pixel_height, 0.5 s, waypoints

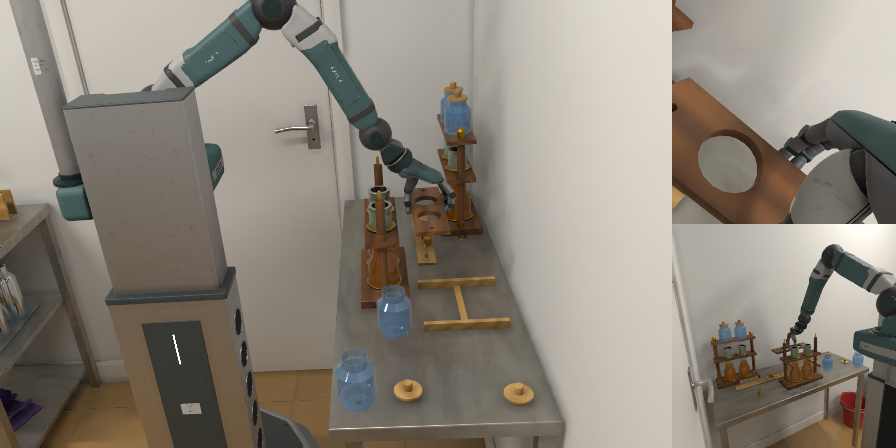R 169 649 1402, 1 100 5, 100 -1 -4, 75, tips 15 3 125, 24 93 126, 6 93 125. Base. Camera 847, -4 43 90, 100 9 0

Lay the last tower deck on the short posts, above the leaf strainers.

R398162319501501500485t500521499i499491501m500489499 B500500500
